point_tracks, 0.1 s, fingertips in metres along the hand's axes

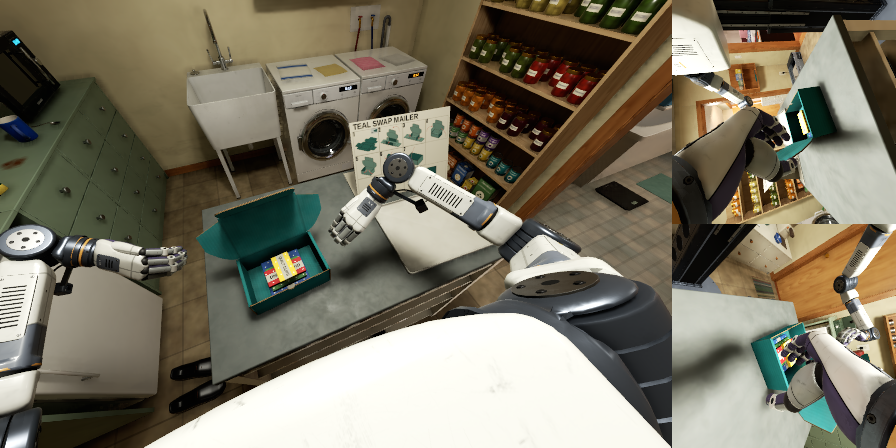R 39 22 646, -32 39 86, -57 65 -50, 64, tips 15 7 125, 21 86 125, 4 86 125, -13 87 122, -28 89 109. L -403 83 563, 47 -13 87, -80 -47 36, 28, tips 15 -25 125, 21 -68 125, 4 -69 125, -12 -69 122, -27 -71 109. Base. Head -23 53. Camera 682, 0 -61 -80
0: (367.0, 212.8, 0.542)
1: (356.1, 221.3, 0.667)
2: (340.4, 240.6, 0.625)
3 thumb: (0.015, 0.007, 0.125)
4 index: (0.021, 0.086, 0.125)
5 middle: (0.004, 0.086, 0.125)
6 ring: (-0.013, 0.087, 0.122)
7 little: (-0.028, 0.089, 0.109)
10: (110.4, 270.8, 0.458)
11: (169.6, 250.9, 0.572)
12: (180.0, 261.0, 0.554)
13 thumb: (0.015, -0.025, 0.125)
14 index: (0.021, -0.068, 0.125)
15 middle: (0.004, -0.069, 0.125)
16 ring: (-0.012, -0.069, 0.122)
17 little: (-0.027, -0.071, 0.109)
base: (0.000, 0.000, 0.000)
head: (-0.398, 0.921)

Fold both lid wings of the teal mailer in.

0: (377.9, 205.1, 0.557)
1: (359.5, 213.1, 0.679)
2: (347.6, 233.0, 0.633)
5 middle: (0.004, 0.087, 0.125)
7 little: (-0.028, 0.090, 0.109)
10: (110.5, 270.7, 0.458)
11: (169.6, 250.8, 0.572)
12: (180.1, 261.0, 0.554)
16 ring: (-0.012, -0.070, 0.122)
head: (-0.400, 0.920)
